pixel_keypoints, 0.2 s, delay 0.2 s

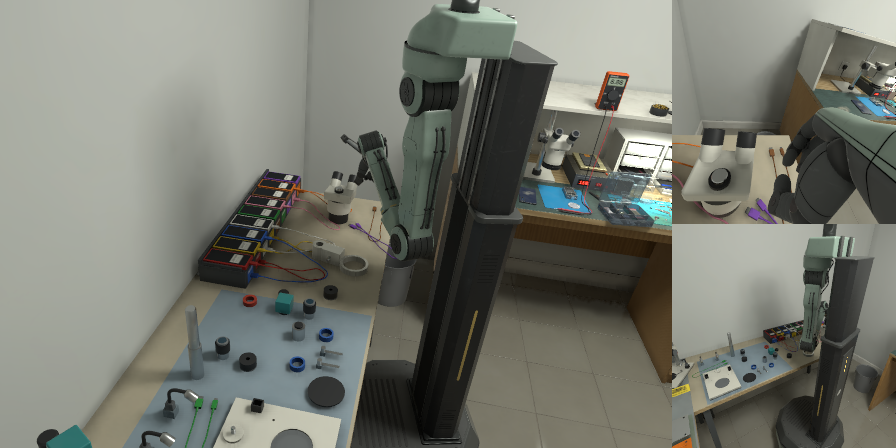R 96 -148 1781, -33 67 67, 64 -36 68, 5, tips 22 39 129, 24 74 131, 8 52 89, -13 48 80. Base. Camera 1745, 6 -85 -52

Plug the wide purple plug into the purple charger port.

R538438525524474526526473522t500499500i500500500m500500500r500500500 B500500500
